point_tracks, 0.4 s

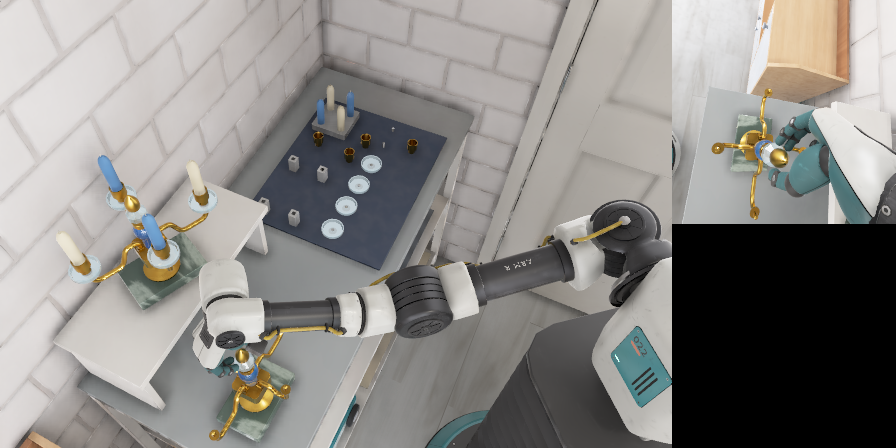R -176 241 1081, 34 32 88, -73 68 3, 32, tips 15 23 124, 24 70 125, 6 71 125, -10 40 66, -21 39 60. Base. Camera 1272, -1 -58 -82
0: (204.5, 344.9, 0.975)
1: (249.6, 344.3, 1.080)
2: (229.0, 363.4, 1.082)
3: (0.015, 0.023, 0.124)
4: (0.024, 0.070, 0.125)
5: (0.006, 0.071, 0.125)
6: (-0.010, 0.040, 0.066)
7: (-0.021, 0.039, 0.060)
base: (0.000, 0.000, 0.000)

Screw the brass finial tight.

0: (217.9, 354.7, 0.964)
1: (244.7, 340.4, 1.084)
2: (235.1, 368.0, 1.076)
